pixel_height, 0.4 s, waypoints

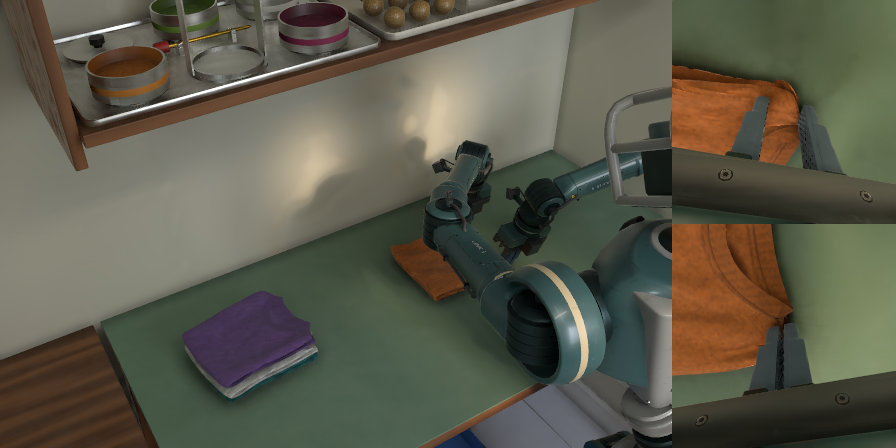R 331 1056 1271, -24 95 19, 86 11 51, 3. L 247 1055 1402, -7 99 11, 87 1 50, 29. Base. Camera 1075, -2 59 80, 100 4 0

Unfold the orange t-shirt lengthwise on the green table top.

R505262016500499498502 L459227018500500500495 B500500500
